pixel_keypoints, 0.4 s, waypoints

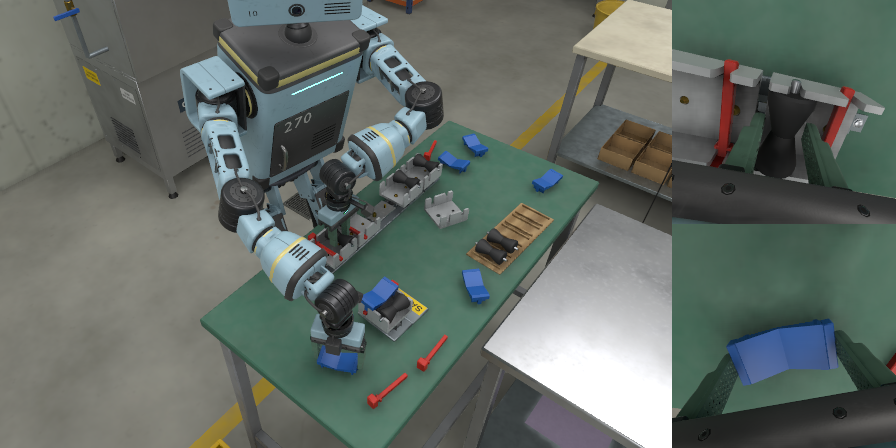R 7 309 1292, 2 72 69, 96 18 -22, 93. L 9 35 1518, 2 72 69, -66 53 -53, 38. Base. Camera 1150, -3 -72 -69

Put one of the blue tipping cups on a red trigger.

R500648497480687498523702499 L502467497495525498509507498 B499500500
